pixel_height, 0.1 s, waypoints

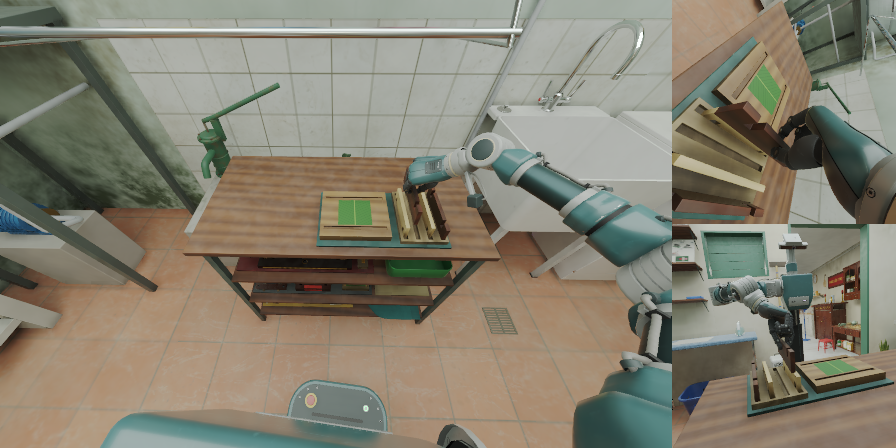R 233 459 501, 7 89 45, -99 1 13, 0, tips 21 38 125, 24 60 124, 5 34 76, -9 33 68, -19 34 61. Base. Camera 595, 0 78 62, 100 0 0

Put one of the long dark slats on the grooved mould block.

R406186139500520500500t501515495i498489496m500500500r500500500l500500500 B500499500
